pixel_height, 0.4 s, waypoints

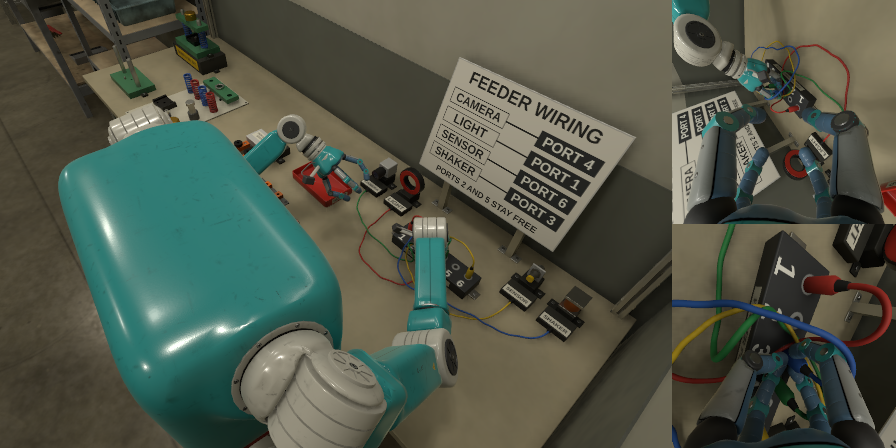R 259 852 671, 24 84 48, 90 -38 21, 5, tips 0 -3 120, 16 0 121, 0 15 121, -5 0 123. L 54 715 758, 74 58 -35, -67 59 -45, 56, tips 0 35 123, 34 0 123, 0 -34 123, -34 0 123. Base. Camera 902, 0 75 66, 100 -1 0

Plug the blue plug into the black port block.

R431246053500500501495t500518486i471500480m500472480r532500471 L355186187500500500499t500501500i500500500m500500500r500500500
